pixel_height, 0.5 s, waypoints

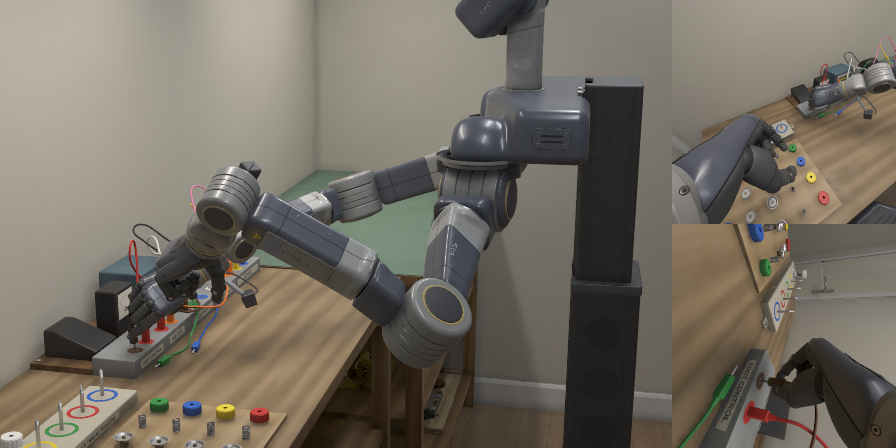R -357 608 1702, -69 69 19, -33 -7 -94, 1, tips 17 35 125, 18 57 127, 7 45 62, -10 43 56, -22 42 50. L -195 448 1415, 20 87 46, 92 0 -40, 14, tips 14 -26 124, 15 -67 125, 7 -43 74, -10 -40 66, -21 -39 60. Base. Camera 681, 0 24 97, 100 0 0

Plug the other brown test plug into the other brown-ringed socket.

R136330071500500500499t502518494i501482493m500500500r499500500l501499500 L202293232500500500499t500500500i500500500m500500500r500500500l500500500 B500500500
